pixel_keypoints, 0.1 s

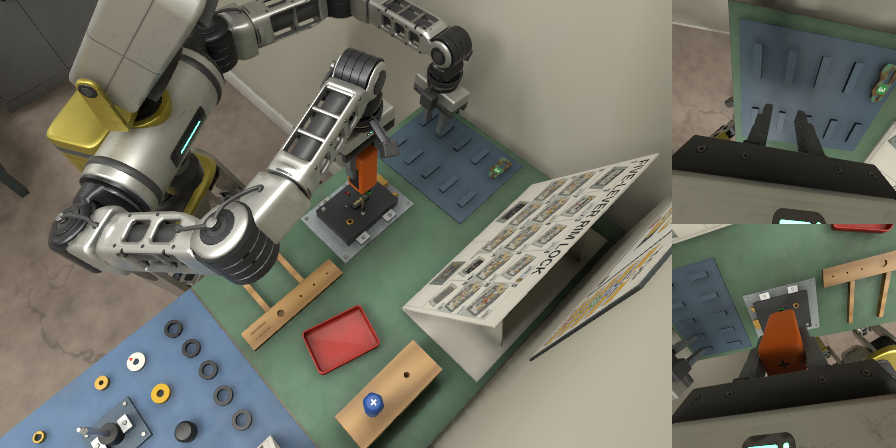R 46 -110 825, 6 47 88, -74 61 -28, 42. L 223 -232 1035, 5 46 89, 62 68 -39, 32. Base. Camera 896, -6 -47 -88

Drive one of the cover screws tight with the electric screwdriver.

R522340502534395500513420503 L605288500 B500500500
